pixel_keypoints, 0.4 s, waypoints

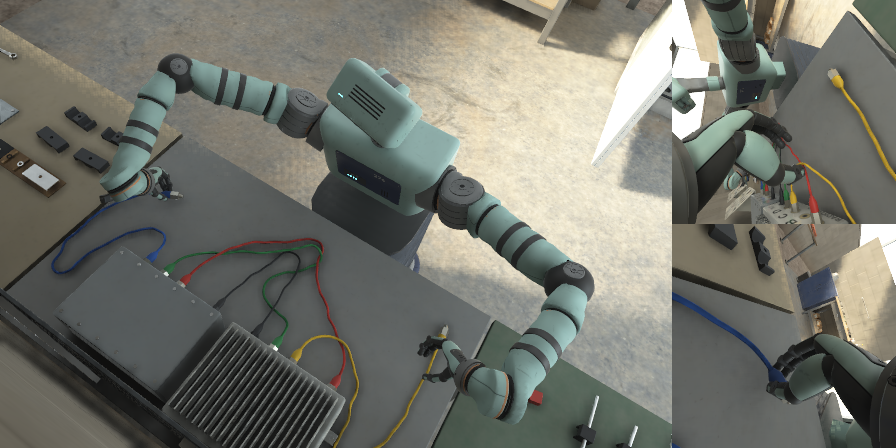R -445 -81 1298, 21 53 82, 4 -85 53, 13, tips 13 25 104, 20 50 105, 6 51 105. L 183 284 1006, -60 42 68, -1 85 -53, 34, tips 13 -16 104, 20 -62 105, 5 -63 105. Base. Camera 1141, 9 -53 -85

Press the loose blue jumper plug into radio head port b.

R343394476362447476366438471t501518494i498491496m499489495 L634685500590729498587686502t500500500i500500500m500500500 B500500500
